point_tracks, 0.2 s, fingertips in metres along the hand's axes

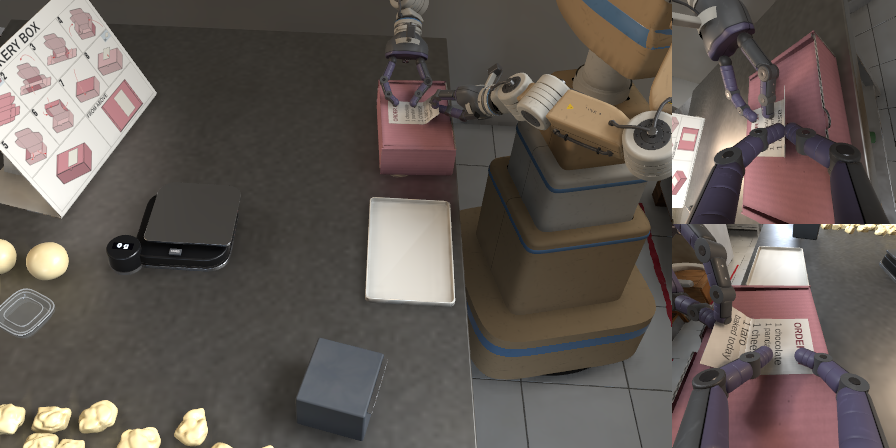R 146 -265 1684, -7 98 -21, -100 -6 4, 21, tips 0 -19 146, 0 18 146. L 215 -245 1641, -53 -5 85, 73 47 49, 0, tips 0 8 146, 0 -6 146. Base. Camera 1114, 2 -69 -72
0: (406.0, 47.0, 1.709)
1: (413.0, 99.6, 1.683)
2: (393.8, 98.6, 1.685)
3 thumb: (0.000, -0.019, 0.146)
4 index: (0.000, 0.018, 0.146)
10: (477.7, 101.0, 1.540)
11: (441.5, 108.1, 1.646)
12: (435.1, 102.9, 1.636)
13 thumb: (0.000, 0.008, 0.146)
14 index: (0.000, -0.006, 0.146)
base: (0.000, 0.000, 0.000)

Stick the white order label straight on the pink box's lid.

0: (406.4, 45.4, 1.707)
1: (413.4, 98.2, 1.682)
2: (393.8, 97.1, 1.683)
4 index: (0.000, 0.019, 0.147)
10: (477.9, 100.7, 1.540)
11: (441.8, 107.9, 1.646)
12: (435.3, 102.6, 1.636)
13 thumb: (0.000, 0.003, 0.144)
14 index: (0.000, -0.002, 0.145)
